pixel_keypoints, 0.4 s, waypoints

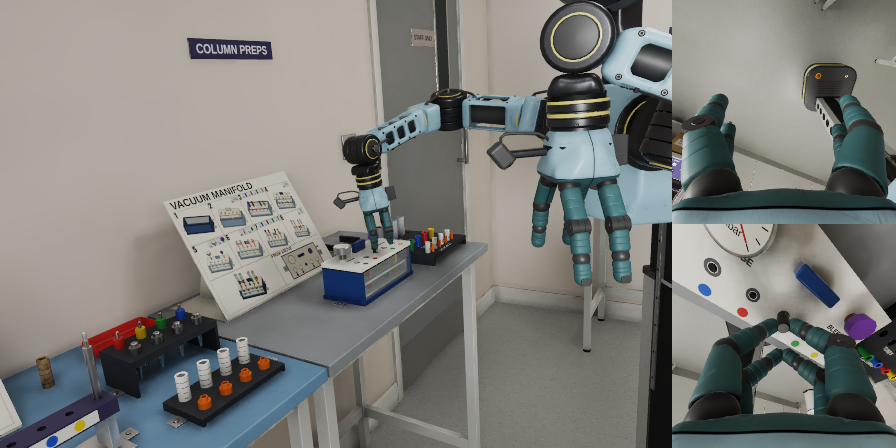R 109 39 1229, 22 94 26, -5 -26 97, 7, tips 19 -12 130, 19 11 131, -19 4 128, -19 -7 128. L 262 30 565, 9 97 23, 5 -24 97, 112, tips 19 66 131, 19 -66 131, -19 -66 131, -19 66 131. Base. Camera 451, -9 -97 -23

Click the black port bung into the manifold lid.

R534455502545528504545524499t500528483i500459467m500467472r500533474 L737375500 B500500500
